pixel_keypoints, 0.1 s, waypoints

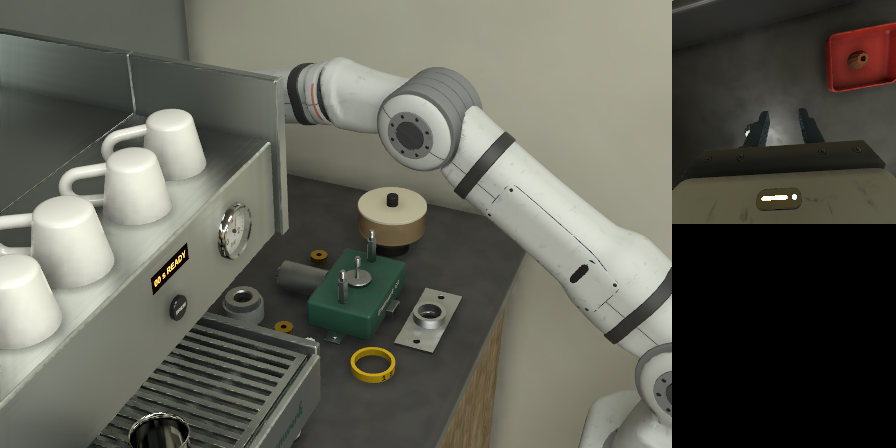R -239 8 1445, -15 77 62, 51 -47 71, 42. Base. Camera 864, 0 -84 -54

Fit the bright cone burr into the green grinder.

R330440473320562469346529471 B499500500
